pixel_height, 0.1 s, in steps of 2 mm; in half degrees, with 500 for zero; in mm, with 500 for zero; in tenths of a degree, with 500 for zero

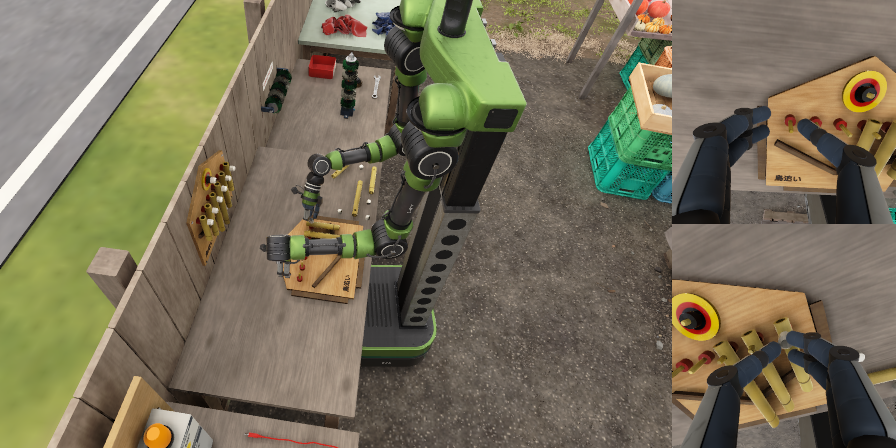R -46 1340 1069, 0 100 -1, 40 0 91, 6, tips 0 -12 146, 12 11 147, -12 11 147. L -123 1313 814, 0 100 0, 15 0 99, 29, tips 0 24 145, 12 -23 147, -12 -23 146. Base. Camera 2225, 3 79 61, 100 -4 0

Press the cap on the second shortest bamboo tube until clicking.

R310216440500500500494t500505500i500494500m500494500 L286266456500500500501t500500500i500500500m500500500 B500500500
